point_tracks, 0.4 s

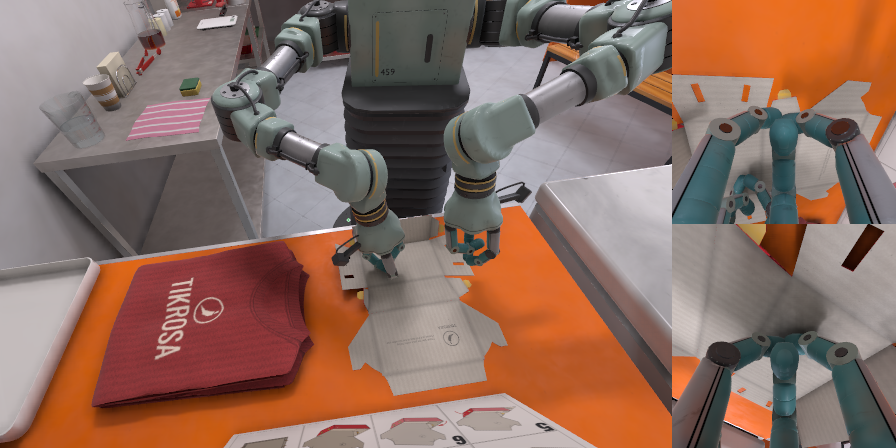R 113 90 660, 33 70 63, -10 -64 76, 6, tips 0 -5 142, 6 4 145, 17 -9 108. L 245 65 601, 17 80 57, 66 34 -67, 7, tips 0 4 141, 9 -6 147, 17 10 108. Base. Camera 571, -8 -67 -74
0: (375.6, 226.2, 0.584)
1: (392.0, 272.1, 0.650)
2: (389.1, 262.8, 0.669)
3: (0.000, -0.005, 0.142)
4: (0.006, 0.004, 0.145)
5: (0.017, -0.009, 0.108)
10: (471.8, 203.9, 0.533)
11: (474.1, 261.2, 0.592)
12: (460.7, 255.2, 0.610)
13: (0.000, 0.004, 0.141)
14: (0.009, -0.006, 0.147)
15: (0.017, 0.010, 0.108)
base: (0.000, 0.000, 0.000)

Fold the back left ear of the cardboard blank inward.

0: (375.7, 228.8, 0.591)
1: (392.1, 274.6, 0.656)
2: (388.6, 263.2, 0.680)
3: (0.000, -0.004, 0.142)
4: (0.013, 0.011, 0.150)
10: (463.1, 231.2, 0.552)
11: (481.1, 284.1, 0.598)
12: (468.2, 279.9, 0.618)
14: (0.008, -0.005, 0.147)
